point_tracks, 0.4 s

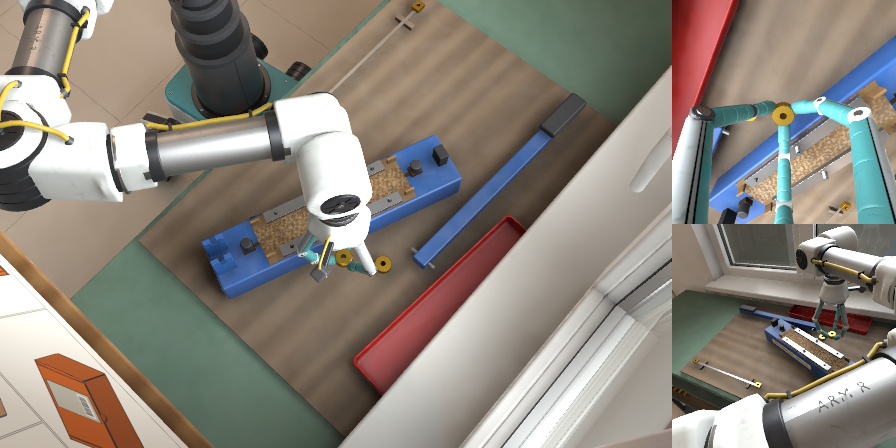R 11 50 1105, 4 36 93, -68 -67 29, 21, tips 0 -17 199, 14 8 199, -14 9 199. Base. Camera 1136, -5 -36 -93
0: (338.9, 228.2, 0.993)
1: (351.3, 265.1, 1.099)
2: (332.9, 246.8, 1.111)
3: (0.000, -0.017, 0.199)
4: (0.014, 0.008, 0.199)
5: (-0.014, 0.009, 0.199)
base: (0.000, 0.000, 0.000)

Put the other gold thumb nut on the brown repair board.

0: (340.9, 255.0, 1.042)
1: (347.3, 286.3, 1.149)
2: (340.3, 272.5, 1.158)
3: (0.000, 0.001, 0.193)
4: (-0.006, -0.006, 0.190)
5: (0.007, -0.006, 0.190)
